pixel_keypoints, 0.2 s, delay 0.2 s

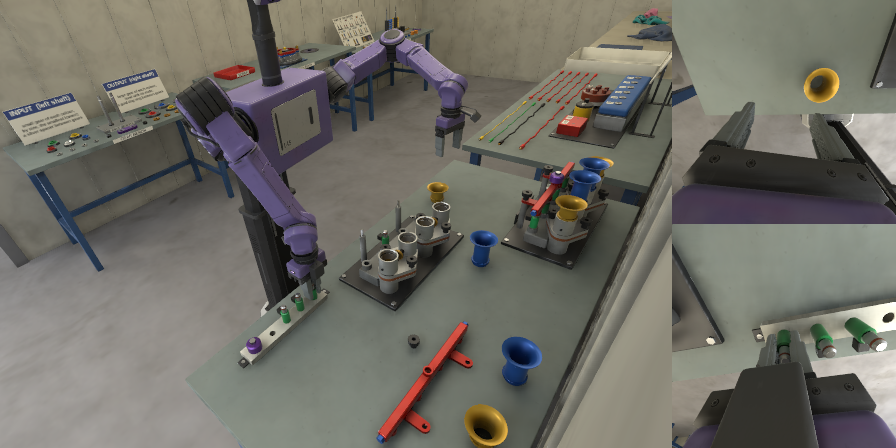R -64 181 1023, 10 80 59, -67 49 -56, 20. L 396 -266 1338, 10 80 59, -80 42 -44, 78. Base. Camera 781, -10 -80 -59

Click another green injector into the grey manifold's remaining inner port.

R468538488478587484472593494 L613337500
